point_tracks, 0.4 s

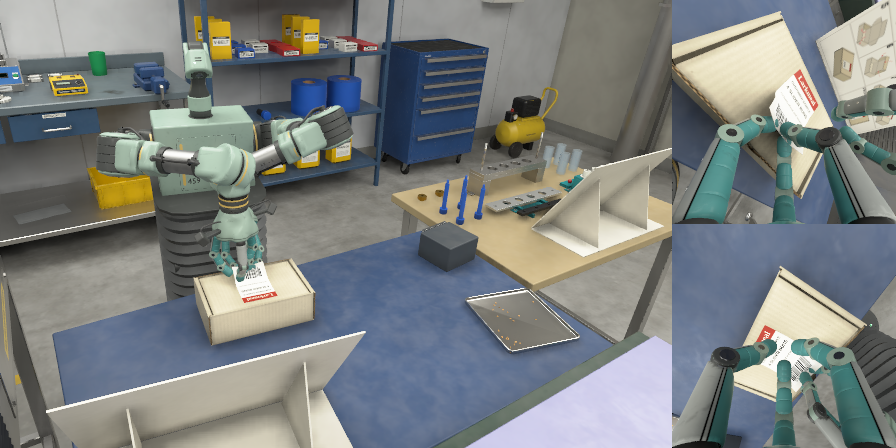R -211 101 1112, -4 89 45, -42 -42 80, 20, tips 0 -18 147, 16 9 146, -15 9 146. L -204 97 1203, 27 92 -28, 30 -35 -89, 8, tips 0 4 144, 14 -8 147, -14 -8 146. Base. Camera 764, 4 -88 -47
0: (233.8, 219.9, 1.058)
1: (239.3, 274.5, 1.096)
2: (234.3, 265.3, 1.128)
3: (0.000, -0.018, 0.147)
4: (0.016, 0.009, 0.146)
5: (-0.015, 0.009, 0.146)
10: (235.9, 217.2, 1.236)
11: (248.0, 263.0, 1.190)
12: (246.1, 266.3, 1.215)
13: (0.000, 0.004, 0.144)
14: (0.014, -0.008, 0.147)
15: (-0.014, -0.008, 0.146)
base: (0.000, 0.000, 0.000)

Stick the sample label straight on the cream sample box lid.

0: (252.3, 231.2, 1.090)
1: (257.2, 283.9, 1.128)
2: (251.8, 274.8, 1.160)
4: (0.015, 0.009, 0.147)
10: (236.1, 217.1, 1.236)
11: (247.9, 263.4, 1.194)
12: (246.6, 265.8, 1.211)
13: (0.000, -0.003, 0.141)
14: (0.010, -0.004, 0.145)
15: (-0.012, -0.003, 0.144)
